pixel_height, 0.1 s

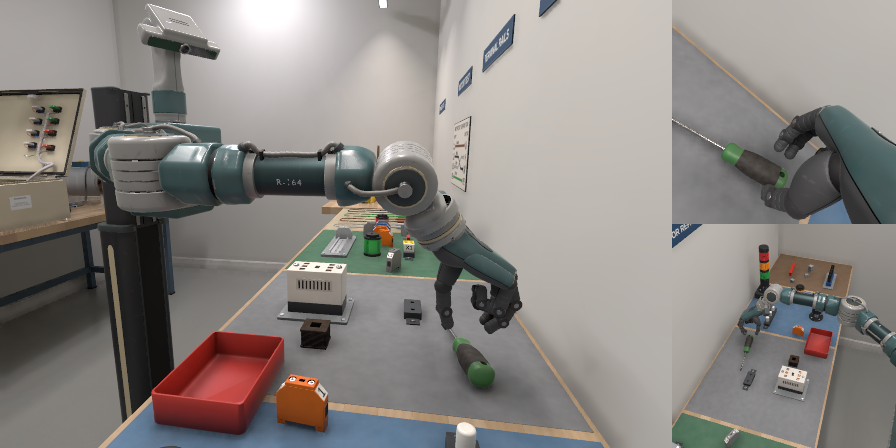R 179 221 468, -1 99 12, 100 1 3, 38, tips 17 19 125, 24 72 125, 7 71 125, -10 41 60, -21 40 55. Base. Camera 302, 0 19 98, 100 0 0

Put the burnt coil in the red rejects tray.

R435294109497463500526t499488499i500514500m500515500r500499503l500500502 B500500500
